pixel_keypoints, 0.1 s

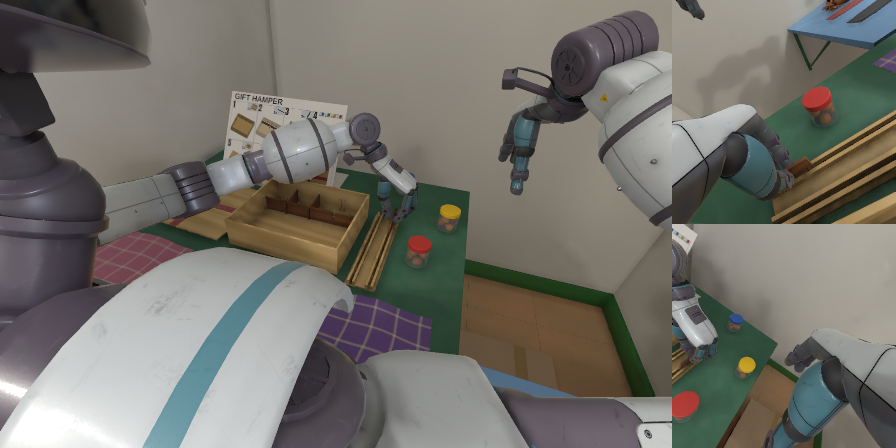R 352 -110 646, -2 80 59, 29 -56 77, 119, tips 21 -14 152, 30 130 154, 6 130 155. L 162 -24 911, -1 80 59, -93 -22 28, 0, tips 22 -49 153, 30 -68 155, 5 -68 154. Base. Camera 1376, 1 -80 -60

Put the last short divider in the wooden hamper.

R697325500t500500500 L562427498t503475489i499517493m501509496 B500500500
